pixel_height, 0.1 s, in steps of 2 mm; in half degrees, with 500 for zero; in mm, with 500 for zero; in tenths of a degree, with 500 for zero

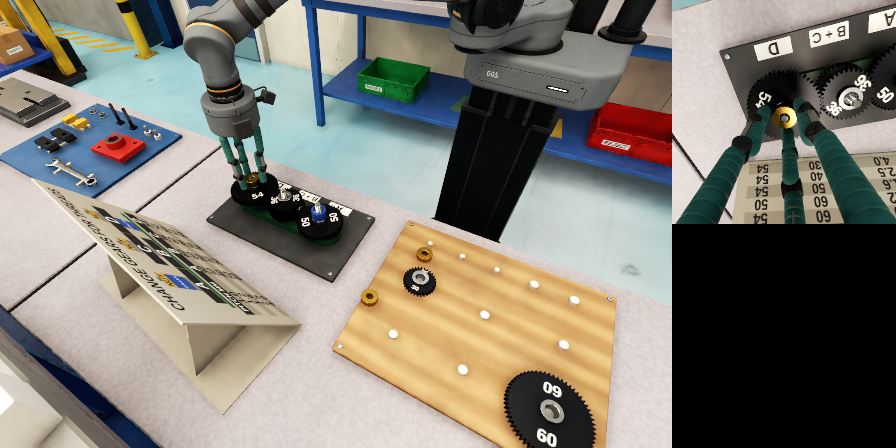R -219 510 600, -1 100 0, 100 1 -2, 37. Base. Camera 1436, -4 75 66, 100 5 0

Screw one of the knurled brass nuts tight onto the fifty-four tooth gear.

R250176462501480499487
